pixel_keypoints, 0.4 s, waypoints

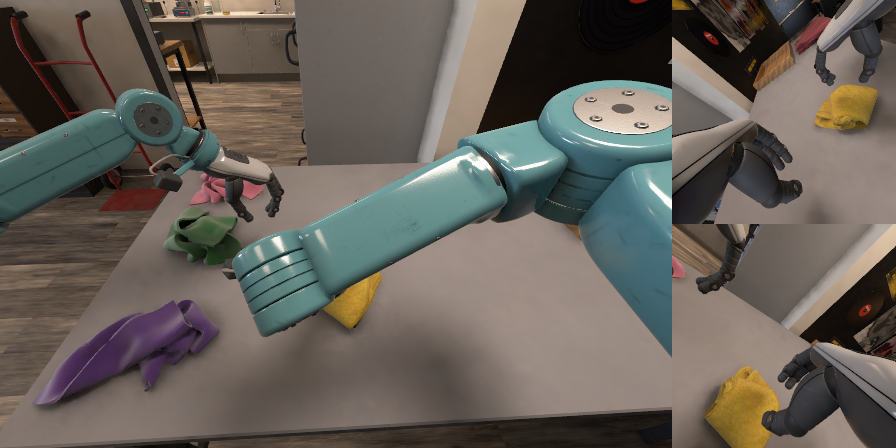R 17 83 429, 10 59 80, 51 -72 47, 44, tips 15 17 124, 21 76 125, 4 77 125. L -147 -22 504, 0 73 68, -89 31 -34, 26, tips 15 -26 124, 21 -67 125, 4 -67 125. Base. Head 0 43. Camera 1281, 0 -73 -68

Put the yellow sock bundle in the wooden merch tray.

R498518502496602504518550506t500495500i500505500m500504500 L409397501413486503434478499t500499500i500500500m500500500 B500500500
